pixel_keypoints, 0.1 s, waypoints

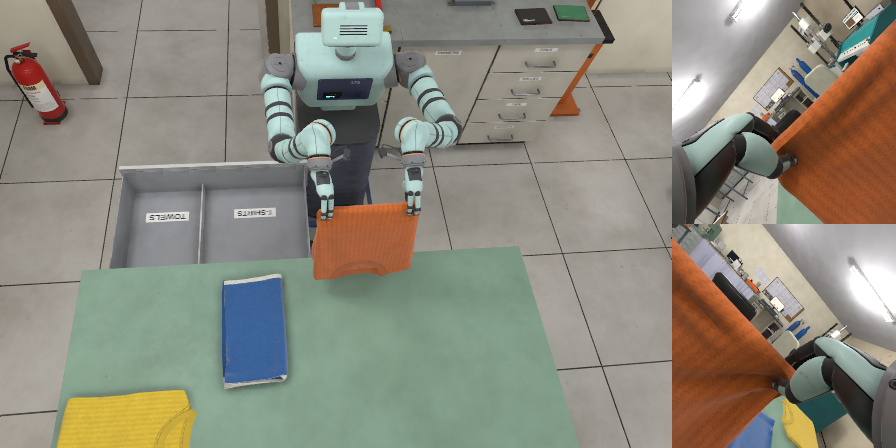R -25 -27 1280, -1 83 56, 11 55 -82, 4, tips 13 35 102, 18 51 105, 2 51 105. L 196 -38 1301, -1 83 55, -11 -55 83, 3, tips 14 -35 103, 17 -51 105, 2 -50 104. Base. Camera 2289, 6 -49 -87

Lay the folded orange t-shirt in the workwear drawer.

R490423500489481497490486502t505531481i498475487m501487494 L576418500571475497573480502t504468480i499525487m501512494 B495468500
